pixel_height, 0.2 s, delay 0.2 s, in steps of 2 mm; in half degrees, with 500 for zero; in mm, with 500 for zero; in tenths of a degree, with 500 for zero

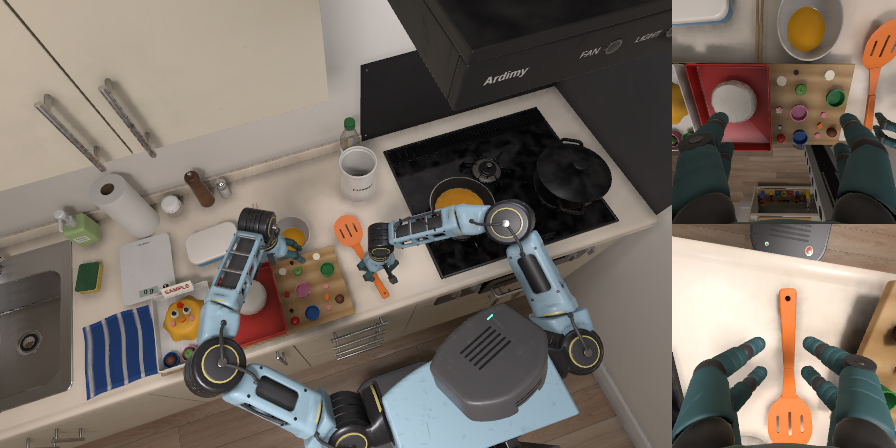R 66 1140 415, 1 100 0, -90 1 -44, 38, tips 19 -27 131, 19 27 131, -19 27 131, -19 -27 131. L -211 983 387, 0 100 0, 95 0 30, 112, tips 19 66 131, 19 -66 131, -19 -66 131, -19 66 131. Base. Camera 2061, -5 89 45, 100 5 0

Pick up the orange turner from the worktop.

R373272440500498501501t500500500i500501500m500501500r500499500 L276260539500500500500 B500500500
